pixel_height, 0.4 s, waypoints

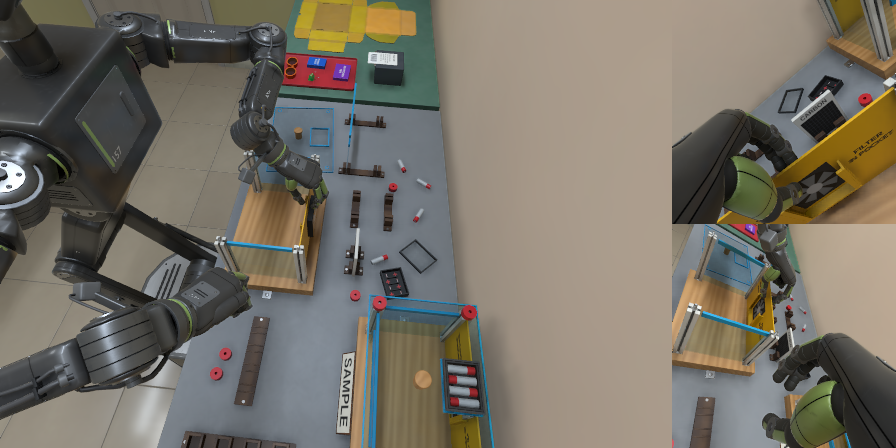R -170 580 215, 4 100 8, 51 -9 86, 32, tips 16 23 124, 24 71 126, 6 70 125, -10 40 66, -21 39 60. L -51 709 534, 7 100 -3, -98 8 19, 17, tips 15 -31 124, 24 -62 125, 8 -63 125, -10 -41 61, -22 -40 56. Base. Camera 892, 2 83 55, 100 -3 0

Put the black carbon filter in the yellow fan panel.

R224305312500500500503t499498500i500502500m500503500r500500499l500500500 L307200184500500500499t500500500i500499500m498501500r500500504l500500502 B500500500
